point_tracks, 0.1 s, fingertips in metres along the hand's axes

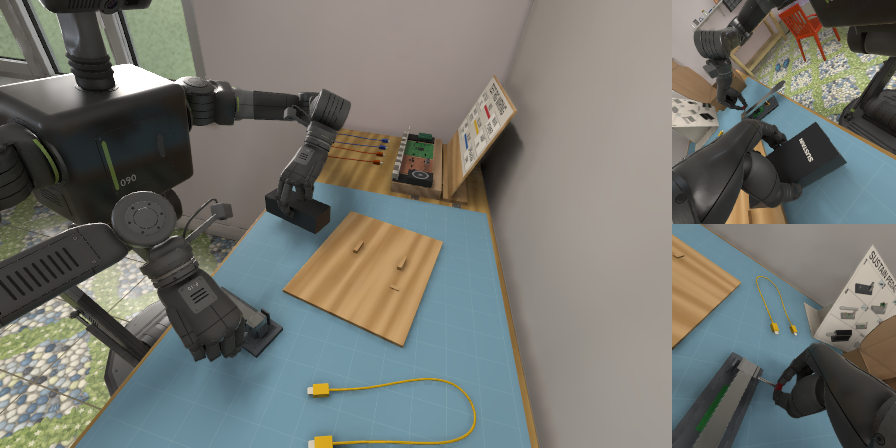R -167 188 483, -5 80 59, 79 40 -47, 1, tips 15 35 124, 16 57 126, 6 45 63, -10 43 56, -22 42 51. L -91 -46 734, -5 80 60, 55 -48 68, 51, tips 15 -11 125, 24 -78 125, 6 -78 126, -10 -43 56, -22 -42 51. Base. Camera 495, 5 -79 -61
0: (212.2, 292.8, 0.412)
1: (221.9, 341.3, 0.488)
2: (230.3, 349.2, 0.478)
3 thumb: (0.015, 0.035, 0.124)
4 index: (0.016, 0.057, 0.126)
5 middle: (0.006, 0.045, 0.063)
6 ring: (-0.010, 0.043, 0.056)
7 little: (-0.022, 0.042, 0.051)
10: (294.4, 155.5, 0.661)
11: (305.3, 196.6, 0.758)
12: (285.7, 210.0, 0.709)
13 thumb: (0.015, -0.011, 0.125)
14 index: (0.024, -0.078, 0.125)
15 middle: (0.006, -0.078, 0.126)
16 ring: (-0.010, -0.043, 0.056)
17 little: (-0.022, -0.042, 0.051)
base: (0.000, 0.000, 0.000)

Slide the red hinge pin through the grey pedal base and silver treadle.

0: (212.2, 292.9, 0.412)
1: (222.0, 341.5, 0.488)
2: (230.2, 349.0, 0.478)
3 thumb: (0.016, 0.047, 0.121)
4 index: (0.018, 0.045, 0.121)
6 ring: (-0.010, 0.044, 0.055)
7 little: (-0.021, 0.041, 0.051)
10: (294.3, 155.4, 0.661)
11: (303.3, 197.8, 0.753)
12: (287.8, 208.5, 0.714)
13 thumb: (0.020, -0.055, 0.112)
14 index: (0.022, -0.054, 0.120)
15 middle: (0.005, -0.055, 0.119)
16 ring: (-0.010, -0.044, 0.056)
17 little: (-0.021, -0.042, 0.051)
